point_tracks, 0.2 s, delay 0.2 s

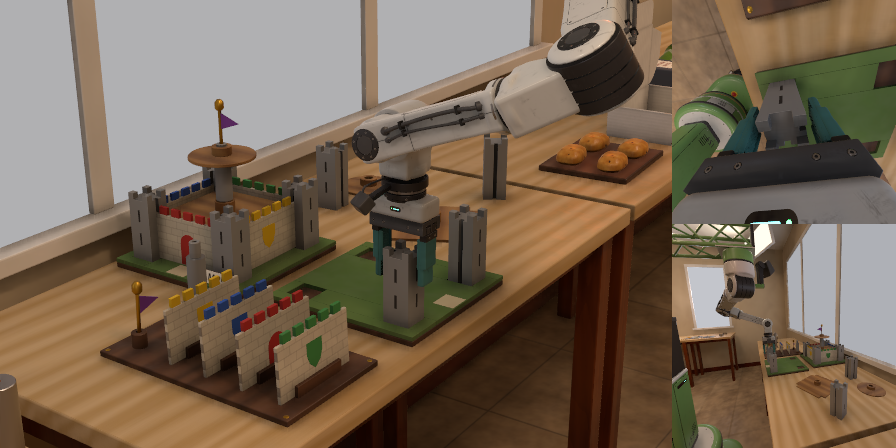R 103 71 1699, 1 94 35, -80 -20 56, 65. Base. Camera 771, -2 -93 -35
0: (403.8, 195.3, 1.657)
1: (426.8, 276.4, 1.676)
2: (379.8, 263.7, 1.723)
base: (0.000, 0.000, 0.000)

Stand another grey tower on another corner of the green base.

0: (403.7, 184.6, 1.651)
1: (426.8, 266.1, 1.670)
2: (379.6, 253.7, 1.717)
